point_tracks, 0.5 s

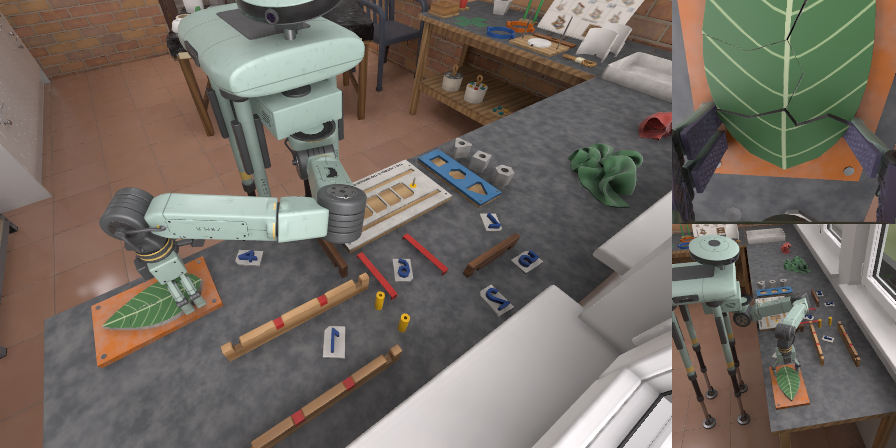R -341 146 698, 2 66 75, -59 -60 54, 98. Base. Camera 638, -2 -66 -75
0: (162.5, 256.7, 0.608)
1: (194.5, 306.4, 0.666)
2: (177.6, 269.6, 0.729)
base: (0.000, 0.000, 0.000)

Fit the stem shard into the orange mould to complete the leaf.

0: (162.1, 256.2, 0.606)
1: (195.0, 307.7, 0.662)
2: (176.5, 267.7, 0.731)
